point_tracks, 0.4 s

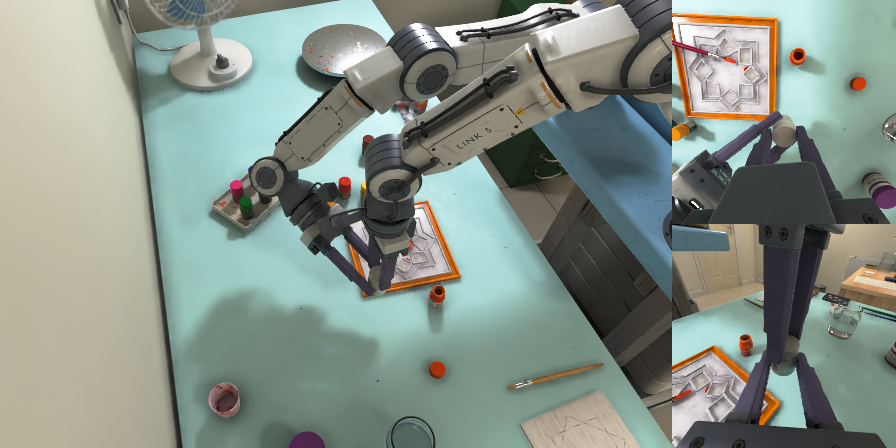R 65 93 823, 69 72 -7, -66 60 -46, 31. L 70 78 798, 1 60 80, 35 75 -56, 32. Camera 793, 0 -60 -80
0: (324.2, 227.0, 0.831)
1: (383.9, 269.3, 0.835)
2: (364.7, 289.2, 0.811)
10: (384.0, 227.4, 0.702)
11: (385.0, 284.9, 0.783)
12: (372.1, 258.8, 0.812)

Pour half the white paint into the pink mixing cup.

0: (324.5, 226.8, 0.832)
1: (378.0, 275.6, 0.828)
2: (369.9, 283.7, 0.818)
10: (384.1, 227.5, 0.702)
11: (381.4, 276.3, 0.793)
12: (374.3, 267.1, 0.803)
